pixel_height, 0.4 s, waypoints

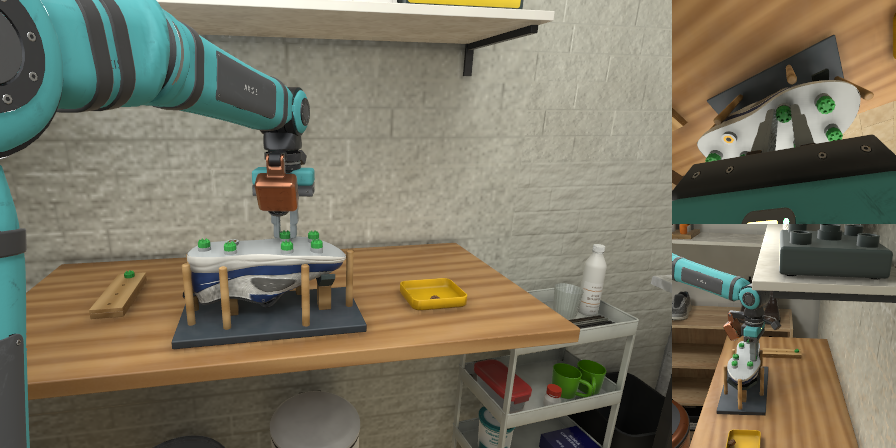R -97 232 768, 0 100 0, 100 0 -3, 21. Camera 398, 0 27 96, 100 -1 0

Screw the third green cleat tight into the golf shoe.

R284230165501502500511
